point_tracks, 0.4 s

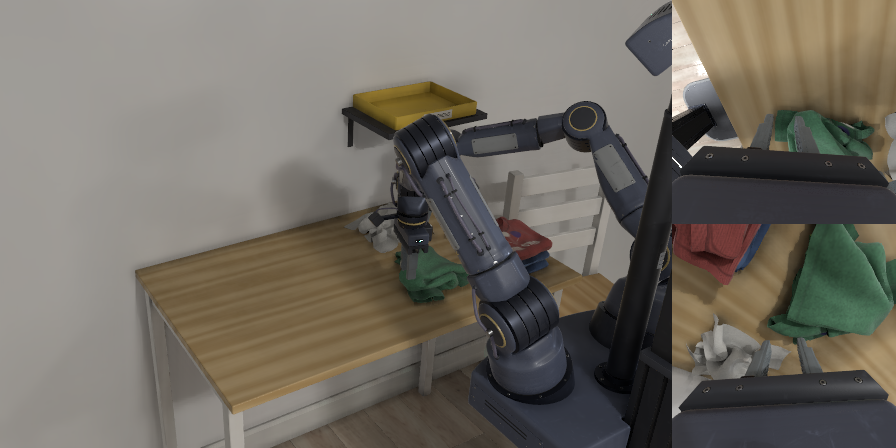R 220 2 1908, -22 84 50, -24 45 -86, 37. L 166 104 1730, -2 88 47, -22 -46 86, 30. Base. Camera 985, 2 -88 -47
0: (435.5, 183.0, 1.848)
1: (423.3, 219.0, 1.932)
2: (420.1, 229.1, 1.883)
10: (410.6, 222.4, 1.673)
11: (404.1, 262.9, 1.751)
12: (410.8, 274.1, 1.708)
base: (0.000, 0.000, 0.000)

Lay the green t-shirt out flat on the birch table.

0: (432.5, 185.3, 1.864)
1: (423.0, 222.7, 1.944)
2: (418.7, 231.4, 1.898)
10: (416.2, 229.3, 1.675)
11: (408.9, 268.8, 1.754)
12: (415.2, 280.0, 1.715)
